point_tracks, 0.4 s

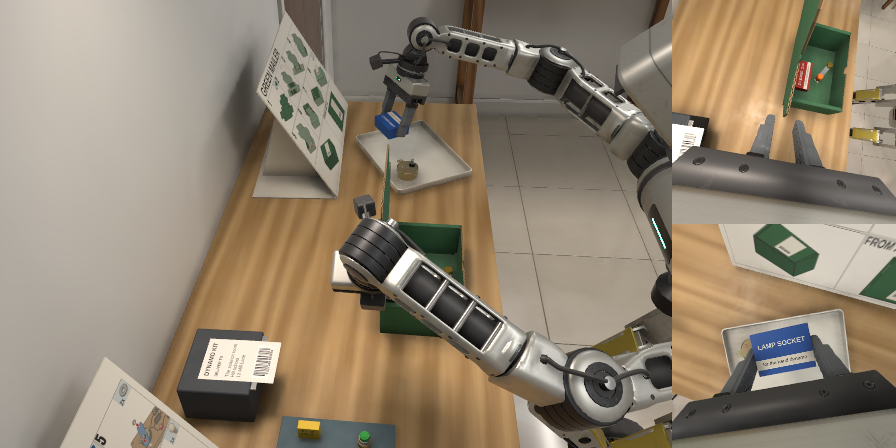R 131 -230 1392, -25 82 52, -42 -58 70, 69. L 60 97 893, 9 32 94, 99 6 -11, 26. Base. Camera 1688, -3 -76 -64
0: (408.6, 72.9, 1.329)
1: (401.8, 131.6, 1.360)
2: (383.0, 113.7, 1.423)
10: (373.5, 268.9, 0.780)
11: (391.7, 290.1, 0.890)
12: (360.3, 287.7, 0.896)
base: (0.000, 0.000, 0.000)

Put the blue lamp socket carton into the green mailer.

0: (422.7, 90.7, 1.242)
1: (424.0, 153.1, 1.271)
2: (393.2, 137.6, 1.322)
10: (373.6, 268.7, 0.779)
11: (391.7, 289.9, 0.890)
12: (360.3, 287.5, 0.895)
